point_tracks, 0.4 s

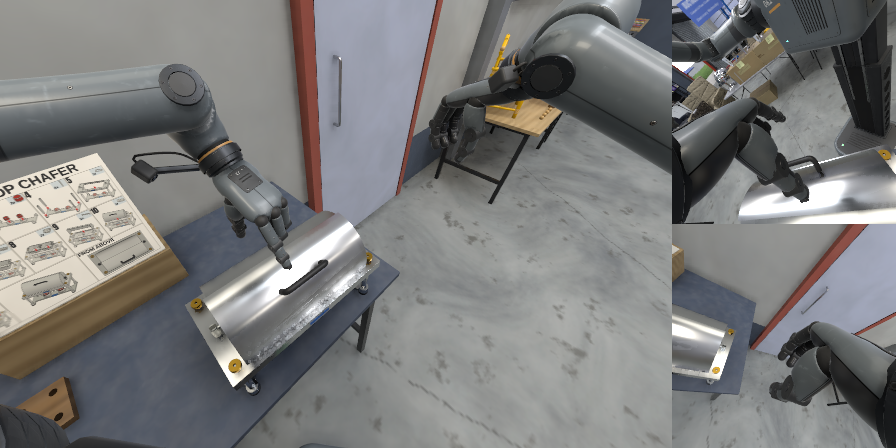R 209 -140 484, -1 70 72, -39 -66 64, 36, tips 17 20 123, 26 73 124, 6 73 124, -15 73 121. L -121 34 449, 5 73 68, -84 -33 42, 71, tips 17 13 122, 29 -105 124, 6 -44 75, -13 -40 67. Base. Camera 777, 0 -70 -71
0: (474.2, 74.9, 0.398)
1: (459.6, 154.4, 0.466)
2: (439.2, 139.9, 0.502)
3: (0.017, 0.020, 0.123)
4: (0.026, 0.073, 0.124)
5: (0.006, 0.073, 0.124)
6: (-0.015, 0.073, 0.121)
10: (243.8, 184.4, 0.367)
11: (245.0, 233.9, 0.468)
12: (284.3, 253.3, 0.430)
13: (0.017, 0.013, 0.122)
14: (0.029, -0.105, 0.124)
15: (0.006, -0.044, 0.075)
16: (-0.013, -0.040, 0.067)
base: (0.000, 0.000, 0.000)

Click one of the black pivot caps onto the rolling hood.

0: (476.8, 75.9, 0.401)
1: (461.6, 154.7, 0.469)
2: (441.3, 140.2, 0.505)
3: (0.016, 0.020, 0.123)
6: (-0.015, 0.072, 0.121)
10: (247.9, 183.5, 0.369)
11: (248.0, 233.0, 0.470)
12: (287.1, 252.3, 0.432)
15: (0.006, -0.043, 0.075)
16: (-0.013, -0.040, 0.068)
base: (0.072, 0.003, 0.089)
